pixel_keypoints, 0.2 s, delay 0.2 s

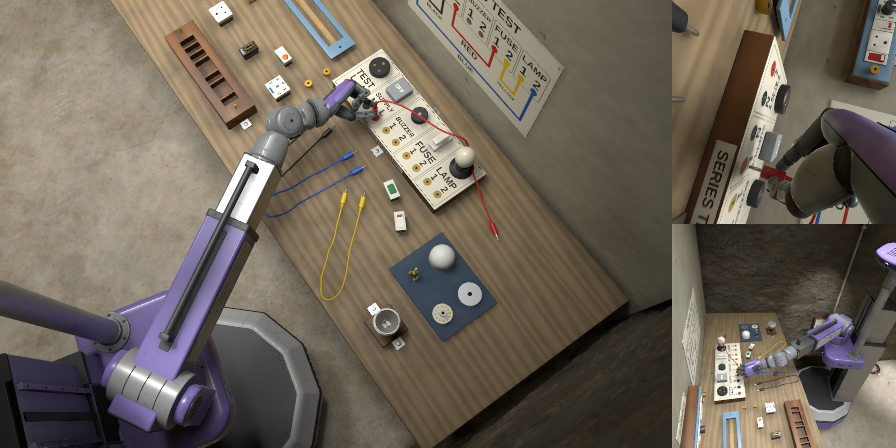R 82 -265 1447, 88 27 38, 19 -95 23, 0, tips 16 39 122, 16 61 122, 7 33 73, -8 29 66, -17 31 58. Base. Camera 1391, -6 -29 -96

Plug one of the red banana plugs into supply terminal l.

R489303506533338504536322505t500508497i500493498m500500499r500500499l501500501 B500500500
